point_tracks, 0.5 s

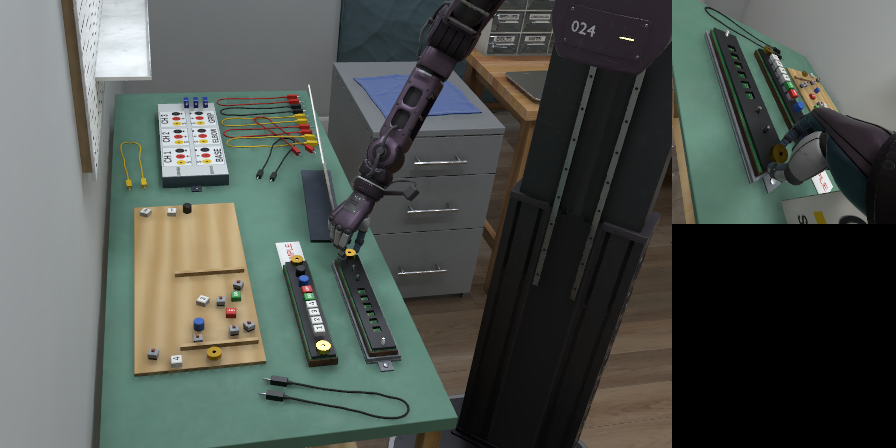R 27 55 1490, -8 84 54, -67 36 -65, 14, tips 13 20 104, 12 57 106, 6 36 62, -8 34 55, -18 33 50. Base. Camera 896, 7 -84 -54
0: (354.2, 199.0, 1.424)
1: (354.3, 247.8, 1.501)
2: (343.0, 254.4, 1.479)
3: (0.013, 0.020, 0.104)
4: (0.012, 0.057, 0.106)
5: (0.006, 0.036, 0.062)
6: (-0.008, 0.034, 0.055)
7: (-0.018, 0.033, 0.050)
base: (0.000, 0.000, 0.000)

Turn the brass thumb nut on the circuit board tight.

0: (353.7, 199.2, 1.424)
1: (353.0, 250.8, 1.492)
2: (343.5, 252.0, 1.486)
3: (0.014, 0.031, 0.102)
4: (0.014, 0.043, 0.102)
5: (0.006, 0.036, 0.060)
6: (-0.008, 0.034, 0.053)
7: (-0.018, 0.033, 0.048)
